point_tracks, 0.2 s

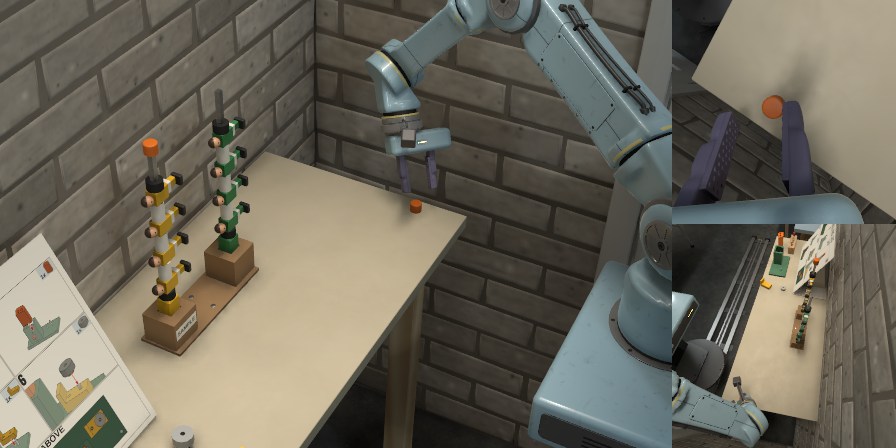R 122 -65 1851, 13 98 14, -96 16 -24, 35. Camera 1150, 1 -78 -62
0: (399.0, 112.8, 1.834)
1: (423.4, 181.5, 1.857)
2: (392.4, 186.6, 1.844)

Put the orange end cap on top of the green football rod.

0: (399.7, 125.2, 1.845)
1: (423.2, 193.5, 1.867)
2: (393.9, 198.4, 1.855)
